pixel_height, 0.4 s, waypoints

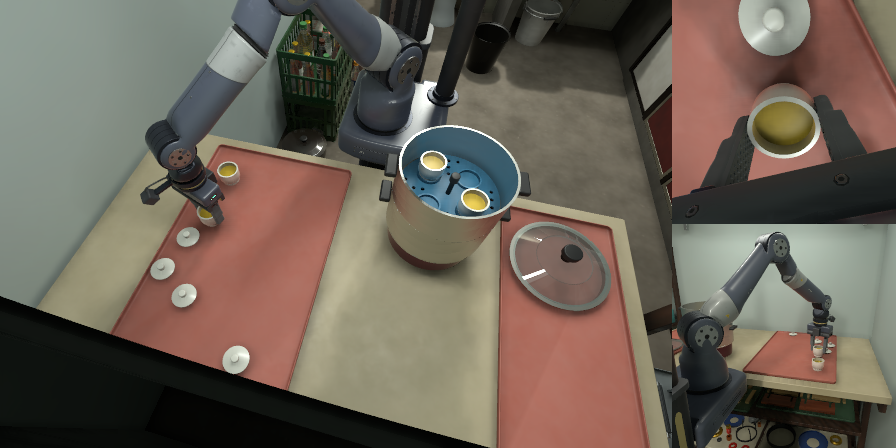R -288 694 449, 1 100 1, -83 0 56, 51. Base. Camera 738, 1 86 52, 100 -1 0

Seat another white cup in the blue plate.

R202192119500500500490 B500500500
